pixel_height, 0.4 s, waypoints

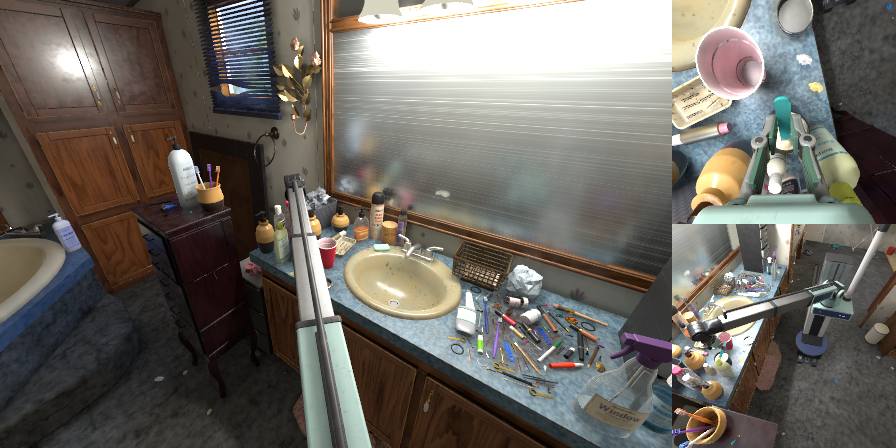R -147 588 1042, 15 97 -19, -80 0 -61, 17. Base. Camera 749, 0 46 89, 100 0 0

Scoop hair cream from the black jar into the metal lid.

R309232186516494505483 B500500500
